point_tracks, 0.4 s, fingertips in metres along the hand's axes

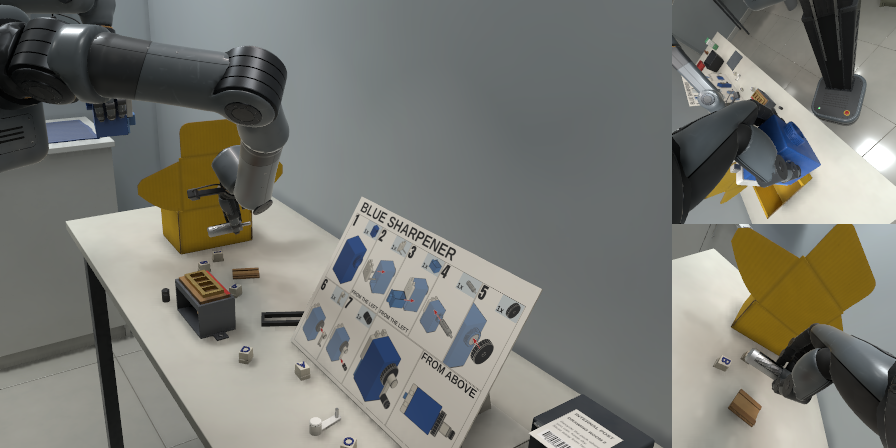R -225 -2 1424, 7 82 58, -28 -54 80, 18, tips 16 30 123, 25 64 125, 6 64 124, -13 42 57. L -513 -260 1425, -9 76 65, -36 -63 69, 51, tips 17 -15 124, 27 -82 125, 6 -82 125, -16 -82 121. Base. Camera 661, 3 -93 -37
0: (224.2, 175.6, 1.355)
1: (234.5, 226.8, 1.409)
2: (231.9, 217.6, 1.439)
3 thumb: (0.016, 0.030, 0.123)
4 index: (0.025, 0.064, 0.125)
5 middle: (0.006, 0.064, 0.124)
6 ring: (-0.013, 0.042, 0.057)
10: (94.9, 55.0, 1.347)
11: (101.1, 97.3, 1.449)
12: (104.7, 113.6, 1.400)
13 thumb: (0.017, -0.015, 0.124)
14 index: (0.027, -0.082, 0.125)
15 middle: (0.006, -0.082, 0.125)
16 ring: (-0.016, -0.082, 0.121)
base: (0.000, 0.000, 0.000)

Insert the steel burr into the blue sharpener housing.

0: (187.7, 154.8, 1.299)
1: (206.6, 193.0, 1.393)
2: (204.8, 185.0, 1.406)
3 thumb: (0.020, 0.056, 0.114)
4 index: (0.024, 0.049, 0.120)
5 middle: (0.006, 0.051, 0.119)
10: (112.9, 57.1, 1.351)
11: (92.8, 98.6, 1.423)
12: (112.0, 112.0, 1.413)
13 thumb: (0.024, -0.070, 0.099)
14 index: (0.025, -0.048, 0.116)
15 middle: (0.006, -0.063, 0.120)
16 ring: (-0.020, -0.075, 0.120)
